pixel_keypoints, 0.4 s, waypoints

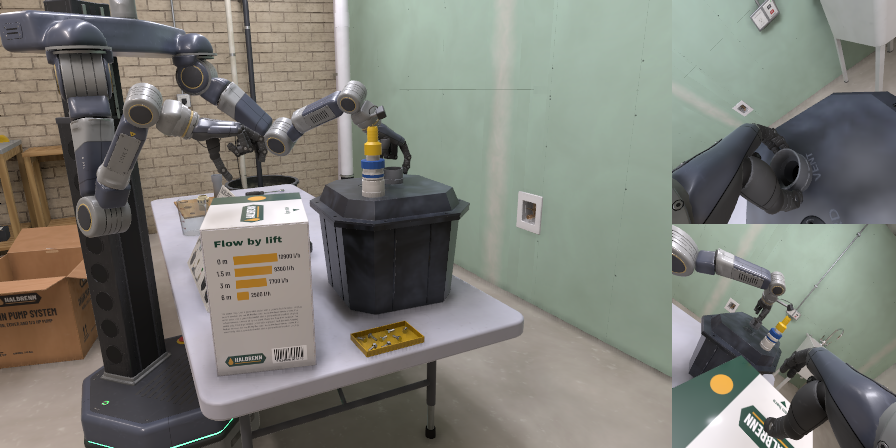R -202 -128 1084, 42 81 42, 81 -54 23, 67, tips 15 6 125, 24 88 125, 7 87 125, -10 40 66, -21 39 59. L 161 -152 1400, 4 96 27, -90 16 -41, 57, tips 15 -10 125, 24 -83 126, 6 -83 125, -10 -41 65, -22 -40 59. Base. Camera 1107, -4 -96 -28

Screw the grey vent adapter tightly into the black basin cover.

R380339500390428499425396501t501499499i500500501m499500500r500500500l500500500 L555355500546421500565417500t500496500i499502500m500502499r500500499l501500498 B500500500
